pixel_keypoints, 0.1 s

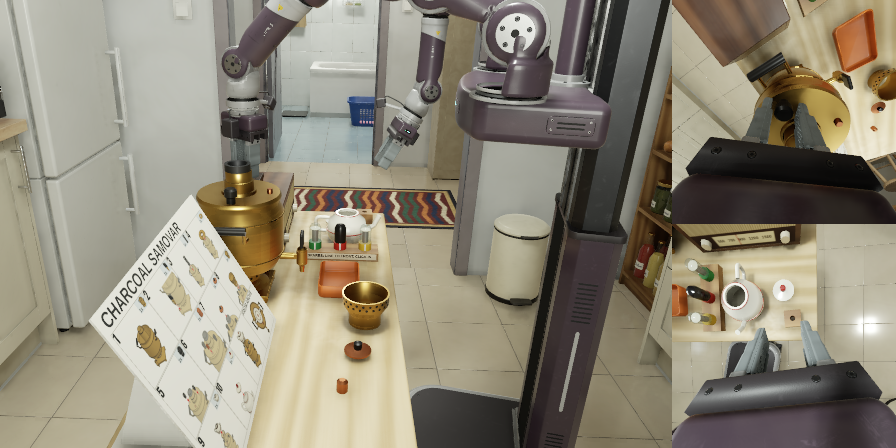R 128 -174 1527, -51 81 28, -11 -39 92, 46. L -193 -116 1189, -2 92 38, 75 27 -61, 33. Base. Camera 608, 2 -92 -38

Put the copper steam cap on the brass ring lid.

R569349500 L407329498 B500500500
